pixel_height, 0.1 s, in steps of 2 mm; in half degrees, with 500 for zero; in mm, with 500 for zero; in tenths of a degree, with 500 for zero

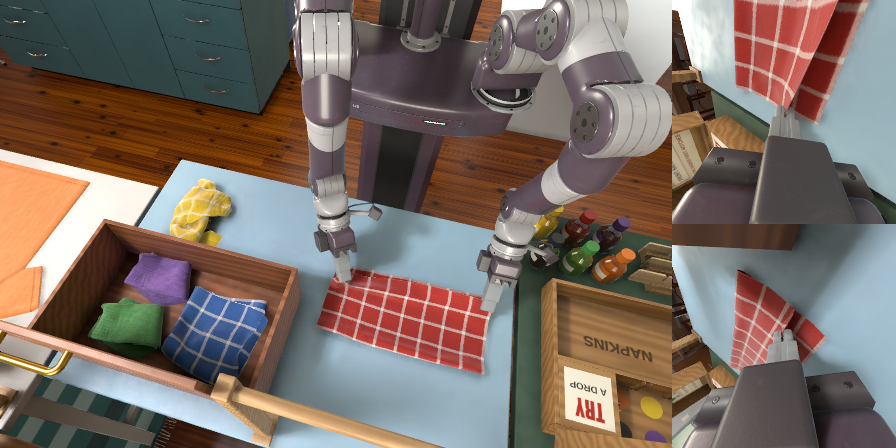R 28 816 399, 16 85 -51, -33 53 78, 2. L 334 815 330, -13 83 -54, 23 56 80, 2. Base. Camera 1657, 1 84 55, 100 -1 0

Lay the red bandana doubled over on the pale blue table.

R343273419500499500498 L487303420500500501498 B500500500
